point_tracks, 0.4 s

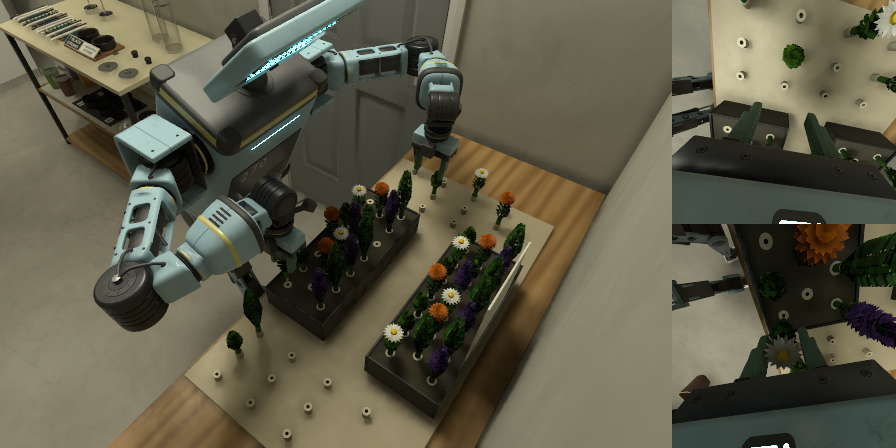R -122 87 1044, 0 66 75, 80 45 -40, 40. L 259 -149 1253, 1 66 75, 80 45 -40, 60. Base. Camera 1014, -1 -67 -75
0: (277.3, 226.4, 0.954)
1: (272.8, 254.4, 1.056)
2: (292.1, 266.9, 1.032)
10: (435.5, 134.4, 1.163)
11: (441.4, 175.2, 1.237)
12: (415.9, 163.5, 1.270)
base: (0.000, 0.000, 0.000)

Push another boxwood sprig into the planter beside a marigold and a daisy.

0: (277.3, 226.2, 0.954)
1: (273.4, 254.6, 1.055)
2: (291.5, 266.3, 1.033)
10: (442.7, 143.6, 1.242)
11: (447.9, 181.5, 1.316)
12: (423.8, 170.3, 1.348)
